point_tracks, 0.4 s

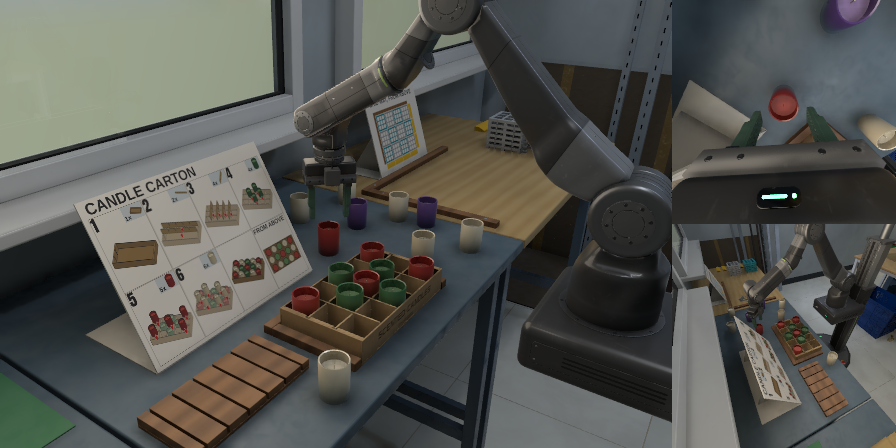R -15 -27 1321, -1 91 42, 98 -7 17, 64. Base. Camera 625, 1 -91 -41
0: (328.4, 159.2, 1.271)
1: (309.4, 211.9, 1.314)
2: (346.6, 209.4, 1.328)
base: (0.000, 0.000, 0.000)

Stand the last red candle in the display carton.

0: (328.0, 164.0, 1.275)
1: (309.1, 216.4, 1.317)
2: (346.1, 213.9, 1.332)
